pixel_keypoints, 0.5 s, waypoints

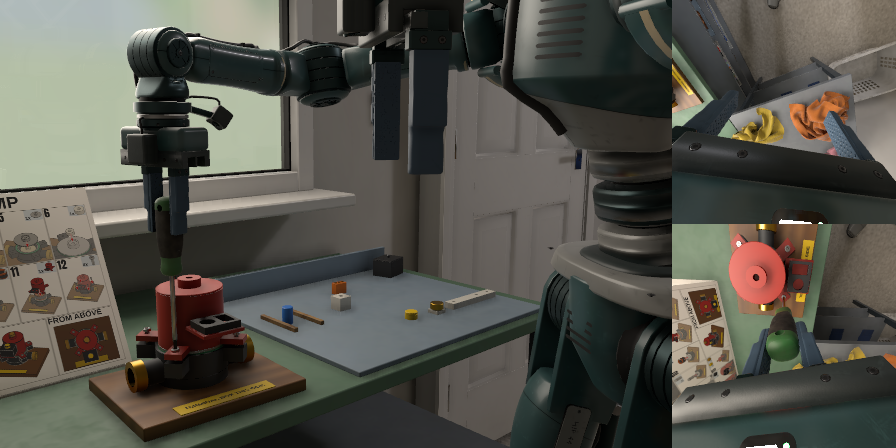R -214 -1 841, 0 99 17, 83 9 -55, 31. L 47 -52 464, 0 99 17, 13 17 -98, 110. Base. Camera 393, 0 -99 -17

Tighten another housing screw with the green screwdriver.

R328352500320493496344496503 L569129500 B500500500
